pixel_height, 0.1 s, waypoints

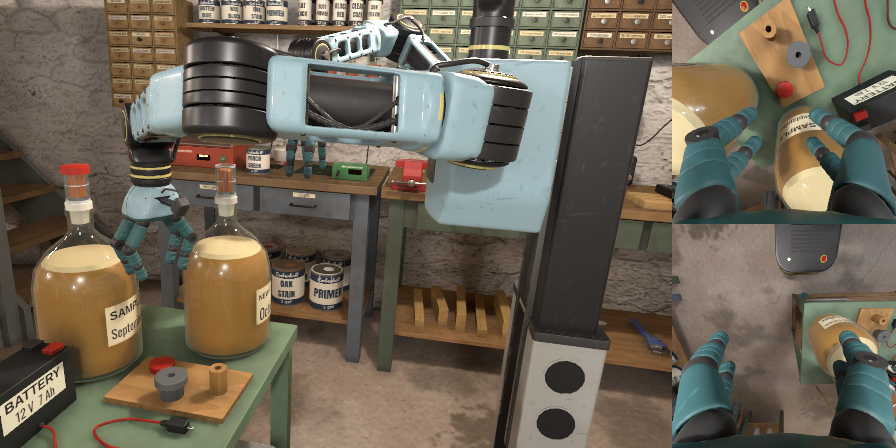R -54 158 1002, 0 100 0, -20 0 -98, 112, tips 19 -66 131, 19 66 131, -19 66 131, -19 -66 131. L -279 284 730, -1 100 1, -66 0 -75, 52, tips 19 34 131, 19 -35 131, -19 -34 131, -19 34 131. Base. Camera 487, 1 27 96, 100 -4 0

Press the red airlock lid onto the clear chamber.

R306165329 L158313112503501504499t500501500i500500500m500500500r500500500 B500499500
